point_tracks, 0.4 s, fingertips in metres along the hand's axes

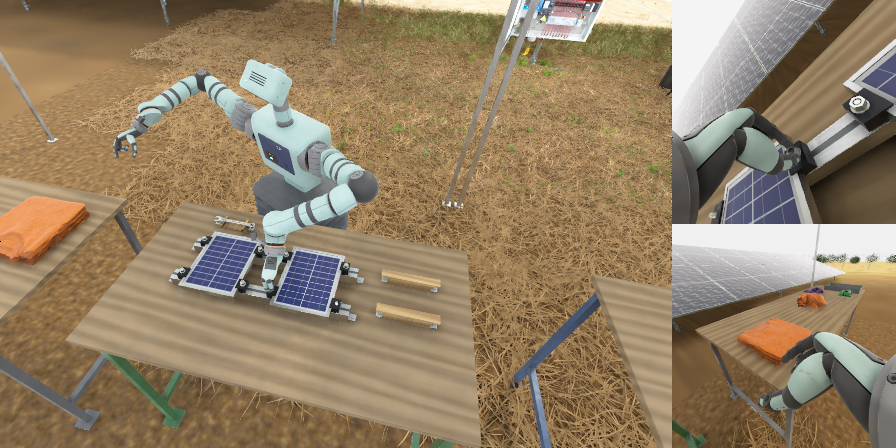R -858 -281 1368, 2 100 0, -100 2 -6, 35, tips 13 7 105, 13 71 105, 5 36 62. L -206 200 1060, -2 75 66, 9 -65 75, 3, tips 13 -28 104, 15 -48 105, 5 -38 52. Base. Camera 966, 3 -72 -70
0: (123.7, 124.5, 1.368)
1: (131.2, 153.9, 1.370)
2: (117.4, 154.0, 1.366)
3 thumb: (0.013, 0.007, 0.105)
4 index: (0.013, 0.071, 0.105)
5 middle: (0.005, 0.036, 0.062)
10: (265.5, 260.5, 0.982)
11: (270.7, 283.5, 1.069)
12: (269.0, 289.2, 1.052)
13 thumb: (0.013, -0.028, 0.104)
14 index: (0.015, -0.048, 0.105)
15 middle: (0.005, -0.038, 0.052)
base: (0.000, 0.000, 0.000)

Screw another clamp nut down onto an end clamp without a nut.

0: (123.7, 124.5, 1.368)
1: (131.3, 153.9, 1.369)
2: (117.4, 154.0, 1.366)
4 index: (0.013, 0.072, 0.105)
5 middle: (0.005, 0.037, 0.062)
10: (266.8, 260.8, 0.980)
11: (271.9, 284.5, 1.066)
12: (267.2, 288.4, 1.054)
13 thumb: (0.016, -0.043, 0.099)
14 index: (0.016, -0.034, 0.100)
